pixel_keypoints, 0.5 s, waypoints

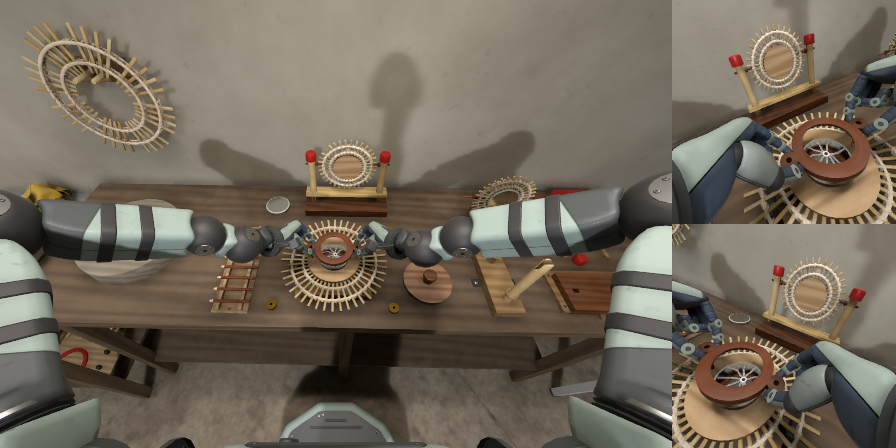R 54 56 660, -57 52 64, 1 -77 63, 10, tips 13 23 104, 13 53 105, 5 38 53, -8 36 47. L -61 55 662, 57 54 61, -3 76 -65, 8, tips 13 -24 104, 13 -51 105, 6 -38 53, -9 -36 47. Base. Head 0 50. Camera 648, 0 -64 -77

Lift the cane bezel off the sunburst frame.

R555495500521542496520523504t500499500i500501500m500500500r500499501 L441492499474537504475527496t501490497i502512496m500500500r500500500 B500500500
